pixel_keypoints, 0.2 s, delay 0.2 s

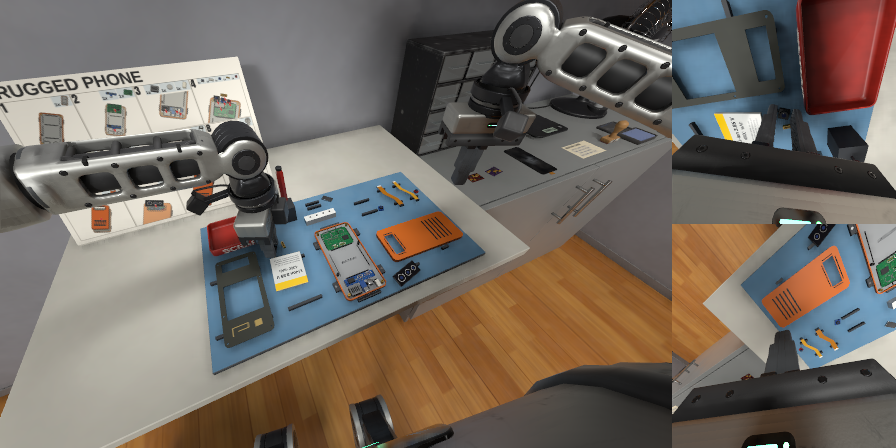R 223 -86 438, 0 67 74, -100 1 -1, 0. L -128 43 477, 0 68 74, -3 -74 67, 20. Base. Head -15 47. Camera 405, 0 -68 -74

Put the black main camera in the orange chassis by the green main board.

R653326500628428500614428500 L420464504436522499433543507 B500500500 E499500
